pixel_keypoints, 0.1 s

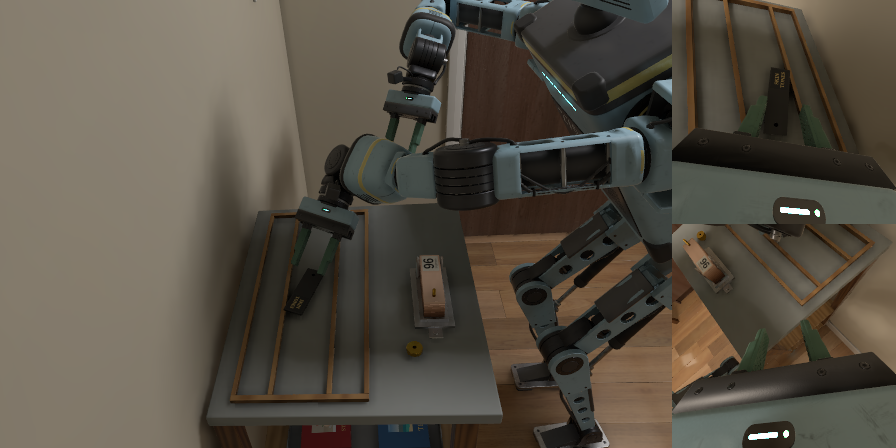R 140 -164 1193, -27 96 4, -84 -26 47, 46. L -51 78 1053, -36 92 -16, -91 -30 30, 46. Base. Camera 754, -9 -78 -62

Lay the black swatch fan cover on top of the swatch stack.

R577308500 L499484504460557505490577507
